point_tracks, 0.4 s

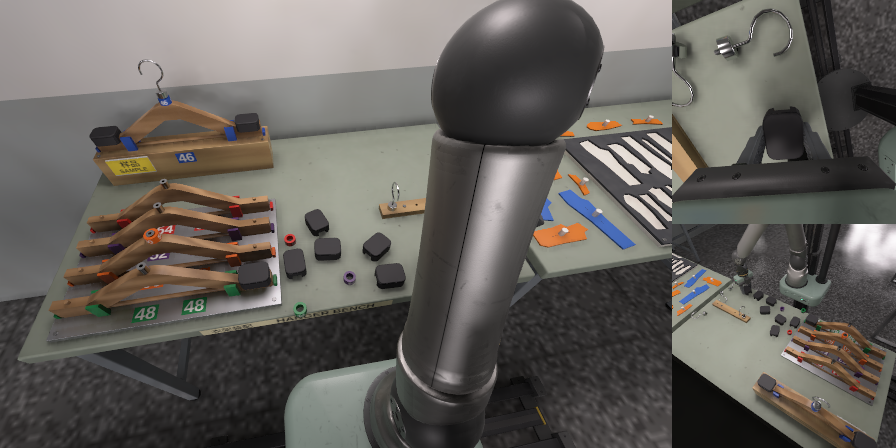R 299 70 696, 0 62 79, -5 79 -62, 47. Base. Camera 626, 0 -62 -79
0: (482.9, 221.1, 0.602)
1: (460.0, 241.1, 0.717)
2: (466.2, 265.6, 0.676)
base: (0.000, 0.000, 0.000)

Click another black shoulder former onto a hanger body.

0: (460.5, 199.4, 0.579)
1: (440.0, 225.4, 0.691)
2: (444.7, 246.0, 0.656)
